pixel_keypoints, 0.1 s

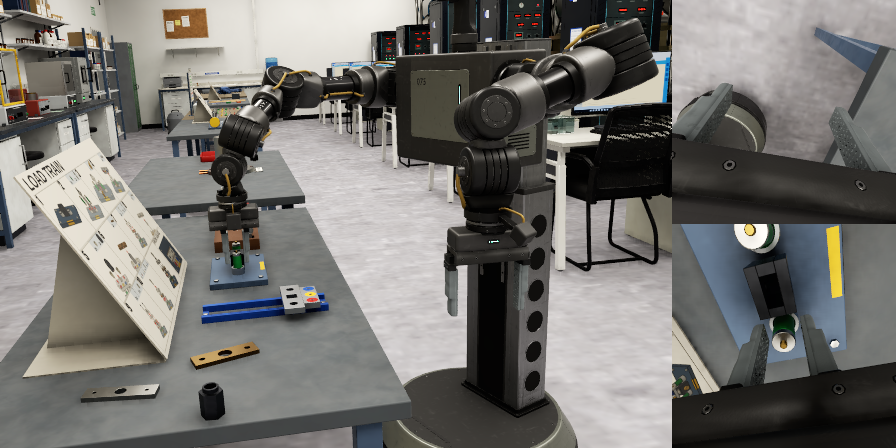R -229 77 1438, 4 96 26, 99 -8 15, 32. L 230 123 954, 4 97 25, -99 7 -13, 95. Base. Camera 1242, -5 -97 -25

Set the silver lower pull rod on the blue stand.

R396461497 L649505500 B500500500
